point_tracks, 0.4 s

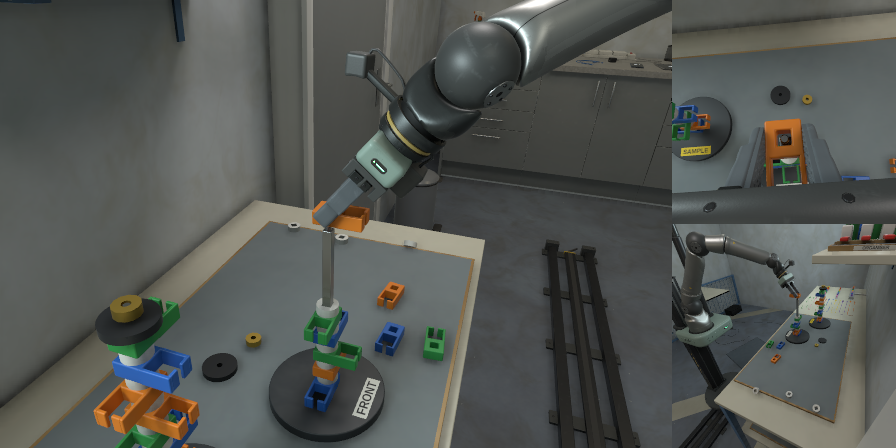R -5 -19 574, -61 57 54, 34 -43 84, 31. Base. Camera 566, 2 -89 -46
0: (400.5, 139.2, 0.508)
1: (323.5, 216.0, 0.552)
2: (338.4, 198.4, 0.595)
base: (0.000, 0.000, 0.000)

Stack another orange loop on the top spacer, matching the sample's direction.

0: (399.0, 153.1, 0.516)
1: (324.7, 225.8, 0.564)
2: (336.6, 211.2, 0.599)
